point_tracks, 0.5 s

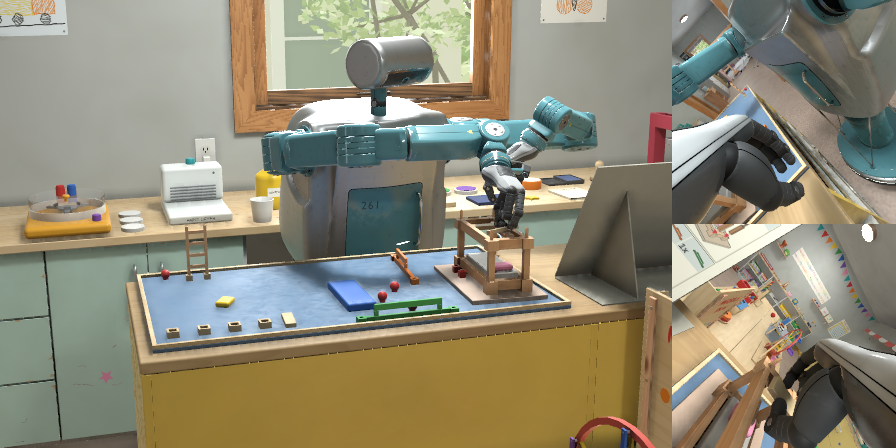R 335 15 1854, -14 99 -8, 20 -5 -98, 7, tips 18 31 107, 18 62 108, 6 44 65. L 393 -59 2194, 1 97 24, 99 -5 16, 22, tips 15 -28 124, 23 -65 125, 6 -65 125. Base. Camera 591, -1 -97 -24
0: (511.9, 171.0, 1.864)
1: (501.9, 230.9, 1.868)
2: (507.1, 230.3, 1.841)
3: (0.018, 0.031, 0.107)
4: (0.018, 0.062, 0.108)
5: (0.006, 0.044, 0.065)
10: (504.8, 147.1, 2.165)
11: (511.8, 197.6, 2.197)
12: (494.6, 198.4, 2.190)
13: (0.015, -0.028, 0.124)
14: (0.023, -0.065, 0.125)
15: (0.006, -0.065, 0.125)
base: (0.000, 0.000, 0.000)

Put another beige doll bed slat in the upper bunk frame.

0: (516.7, 179.5, 1.871)
1: (500.6, 237.7, 1.869)
2: (505.5, 237.3, 1.846)
3: (0.017, 0.033, 0.106)
4: (0.019, 0.059, 0.107)
10: (504.8, 147.1, 2.165)
11: (511.9, 197.5, 2.197)
12: (494.5, 198.4, 2.190)
14: (0.023, -0.065, 0.126)
15: (0.006, -0.066, 0.125)
